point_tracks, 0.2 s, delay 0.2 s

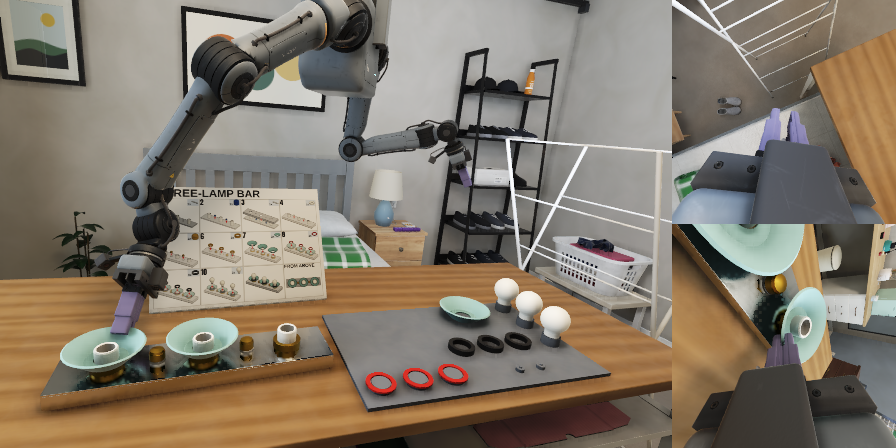R -377 185 671, -5 86 -52, 7 -51 -86, 4. L 492 -155 1422, 43 87 24, -29 38 -88, 14. Base. Camera 446, 8 -96 -26
0: (142.6, 265.4, 0.733)
1: (124.6, 329.2, 0.681)
2: (119.0, 325.5, 0.661)
10: (455.0, 152.1, 1.393)
11: (466.3, 182.8, 1.407)
12: (466.2, 180.2, 1.436)
base: (0.000, 0.000, 0.000)

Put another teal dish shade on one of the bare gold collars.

0: (142.7, 265.8, 0.733)
1: (126.0, 330.5, 0.687)
2: (117.6, 324.9, 0.656)
10: (455.0, 152.1, 1.393)
11: (466.3, 182.8, 1.407)
12: (466.2, 180.2, 1.437)
